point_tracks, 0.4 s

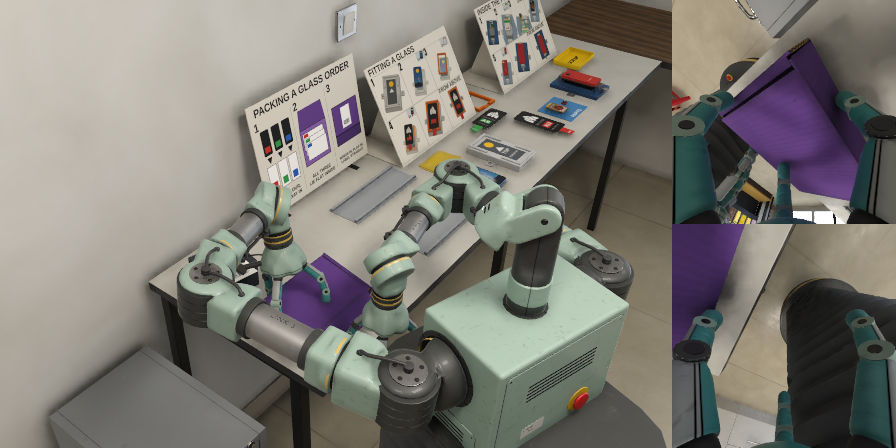R 95 265 1485, -1 80 60, 80 37 -47, 142, tips 0 -81 147, 71 41 147, -71 41 147. L -92 171 1535, 15 89 43, -68 -23 70, 125, tips 0 71 147, 60 -35 147, -61 -36 146. Base. Camera 1134, 0 -80 -60
0: (384.9, 310.5, 1.413)
1: (349.4, 335.8, 1.523)
2: (415.9, 371.8, 1.447)
3: (0.000, -0.081, 0.147)
4: (0.071, 0.041, 0.147)
5: (-0.071, 0.041, 0.147)
10: (280.8, 254.6, 1.483)
11: (270.1, 294.2, 1.586)
12: (313.9, 315.2, 1.485)
13: (0.000, 0.071, 0.147)
14: (0.060, -0.035, 0.147)
15: (-0.061, -0.036, 0.146)
base: (0.000, 0.000, 0.000)

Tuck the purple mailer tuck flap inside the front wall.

0: (374.7, 298.8, 1.415)
1: (341.0, 325.9, 1.526)
2: (406.9, 360.3, 1.447)
5: (-0.071, 0.041, 0.146)
10: (265.8, 250.0, 1.489)
11: (269.9, 294.4, 1.587)
12: (308.9, 303.5, 1.474)
13: (0.000, 0.069, 0.146)
14: (0.060, -0.034, 0.147)
15: (-0.061, -0.034, 0.147)
